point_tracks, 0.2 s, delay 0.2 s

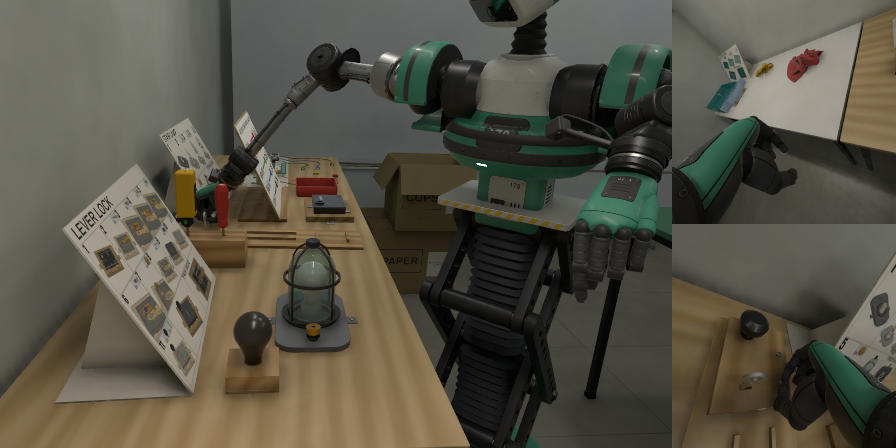R -360 -1 1446, -8 94 33, -91 -21 37, 0, tips 17 35 106, 19 54 108, 7 43 73, -10 40 65, -21 39 58. L 301 72 618, -3 95 31, 62 -22 75, 15, tips 15 -26 125, 15 -68 126, 6 -43 74, -10 -40 66, -21 -39 59. Base. Camera 488, 4 -95 -31
0: (206.7, 181.1, 1.407)
1: (209.6, 223.3, 1.443)
2: (203.7, 221.8, 1.450)
3: (0.017, 0.035, 0.106)
4: (0.019, 0.054, 0.108)
5: (0.007, 0.043, 0.073)
6: (-0.010, 0.040, 0.065)
7: (-0.021, 0.039, 0.058)
10: (605.4, 186.1, 0.581)
11: (589.6, 279.0, 0.631)
12: (582.2, 288.2, 0.605)
13: (0.015, -0.026, 0.125)
14: (0.015, -0.068, 0.126)
15: (0.006, -0.043, 0.074)
16: (-0.010, -0.040, 0.066)
17: (-0.021, -0.039, 0.059)
base: (0.000, 0.000, 0.000)

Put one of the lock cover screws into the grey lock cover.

0: (216.2, 169.0, 1.400)
1: (218.8, 211.7, 1.435)
2: (213.2, 210.1, 1.444)
3: (0.018, 0.038, 0.104)
4: (0.020, 0.050, 0.106)
5: (0.007, 0.043, 0.069)
6: (-0.010, 0.040, 0.061)
7: (-0.021, 0.041, 0.055)
10: (605.5, 186.1, 0.581)
11: (589.7, 279.0, 0.631)
12: (582.3, 288.2, 0.605)
14: (0.015, -0.069, 0.126)
15: (0.006, -0.044, 0.074)
16: (-0.010, -0.041, 0.066)
17: (-0.021, -0.040, 0.059)
